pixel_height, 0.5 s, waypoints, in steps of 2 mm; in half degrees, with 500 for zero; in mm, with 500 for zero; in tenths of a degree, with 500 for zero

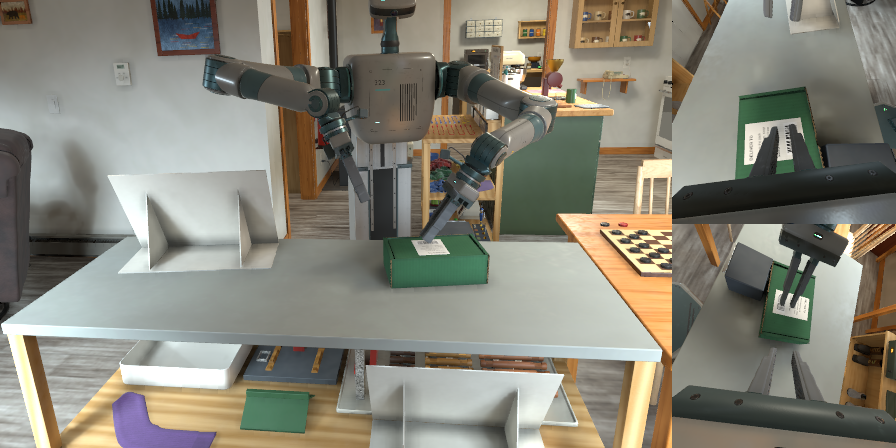R 57 379 1328, 37 90 -23, 3 -26 -97, 29. L 216 481 1309, -57 82 -3, -4 0 100, 20. Base. Camera 1401, -1 32 95, 100 4 0

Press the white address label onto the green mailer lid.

R353194515506497493500 L429230465501500500500 B500500500
